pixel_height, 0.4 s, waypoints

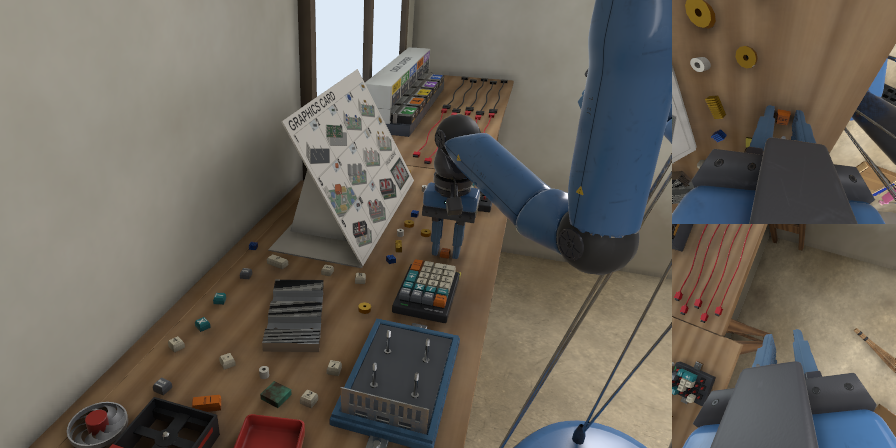R 599 372 1317, -10 82 56, 98 0 18, 28. L 210 547 939, 0 100 0, 94 0 -33, 28. Base. Camera 564, 0 47 88, 100 0 0

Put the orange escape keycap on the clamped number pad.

R590102191 L445247017500500500484 B500500500
